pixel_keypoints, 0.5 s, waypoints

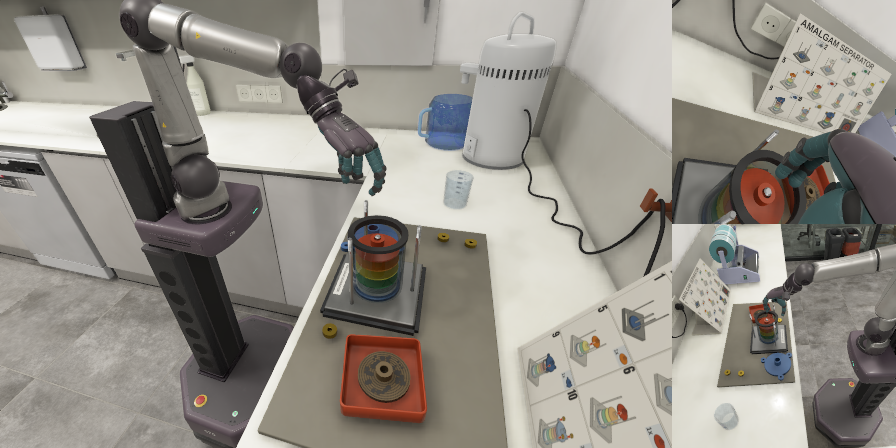R 47 -82 660, 9 83 55, 71 33 -62, 60, tips 15 9 125, 23 84 126, 6 84 125, -10 41 63, -22 40 56. Base. Camera 567, -5 -82 -57

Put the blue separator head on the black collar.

R535351669524419657547439650t500500500i500500500m500501500r500500503l501500503 B500500500
